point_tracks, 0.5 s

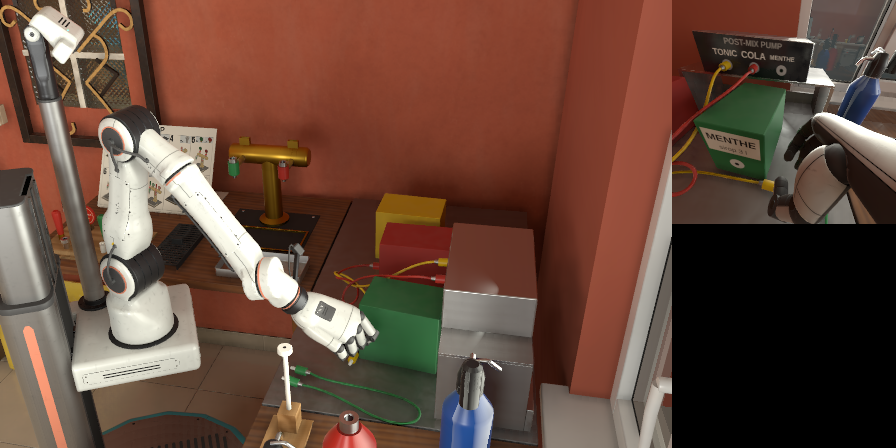R 30 266 1576, 20 56 80, 91 20 -37, 16, tips 24 40 154, 24 94 156, 9 62 105, -14 57 94, -30 55 84. Base. Camera 1072, -2 -88 -48
0: (337.7, 314.0, 1.480)
1: (340.8, 335.3, 1.583)
2: (355.1, 339.4, 1.570)
3: (0.024, 0.040, 0.154)
4: (0.024, 0.094, 0.156)
5: (0.009, 0.062, 0.105)
6: (-0.014, 0.057, 0.094)
7: (-0.030, 0.055, 0.084)
base: (0.000, 0.000, 0.000)

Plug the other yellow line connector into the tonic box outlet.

0: (334.8, 322.8, 1.506)
1: (338.4, 345.7, 1.606)
2: (352.9, 347.9, 1.594)
6: (-0.014, 0.057, 0.093)
